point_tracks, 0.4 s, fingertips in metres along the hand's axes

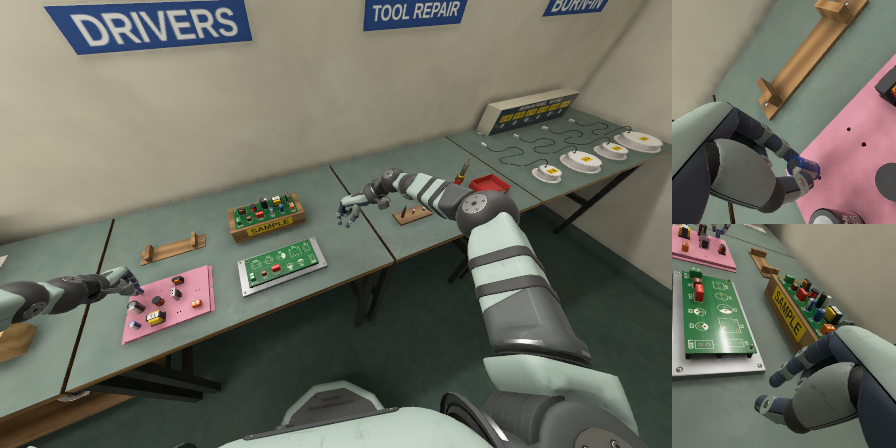R 27 -3 721, -25 86 44, -93 -34 14, 4, tips 13 27 104, 13 51 106, 6 37 62, -9 34 55. L -570 184 636, 0 65 76, 40 69 -60, 4, tips 13 -26 104, 14 -49 105, 6 -36 58, -9 -34 52. Base. Camera 650, 0 -66 -75
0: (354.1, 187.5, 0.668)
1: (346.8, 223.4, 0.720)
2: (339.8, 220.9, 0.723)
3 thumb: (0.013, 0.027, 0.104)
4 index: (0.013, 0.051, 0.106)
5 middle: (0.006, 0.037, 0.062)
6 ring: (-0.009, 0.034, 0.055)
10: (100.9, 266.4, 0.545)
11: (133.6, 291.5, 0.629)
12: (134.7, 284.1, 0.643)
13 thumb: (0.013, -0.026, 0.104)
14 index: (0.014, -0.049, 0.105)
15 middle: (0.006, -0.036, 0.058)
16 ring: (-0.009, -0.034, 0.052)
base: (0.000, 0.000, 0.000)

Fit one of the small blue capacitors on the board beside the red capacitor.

0: (354.3, 187.5, 0.668)
1: (346.9, 223.4, 0.720)
2: (339.9, 220.9, 0.723)
4 index: (0.013, 0.052, 0.106)
5 middle: (0.006, 0.036, 0.062)
10: (135.8, 254.5, 0.541)
11: (164.1, 280.8, 0.626)
12: (164.4, 274.8, 0.638)
13 thumb: (0.014, -0.036, 0.101)
14 index: (0.015, -0.039, 0.102)
15 middle: (0.006, -0.036, 0.055)
16 ring: (-0.009, -0.035, 0.049)
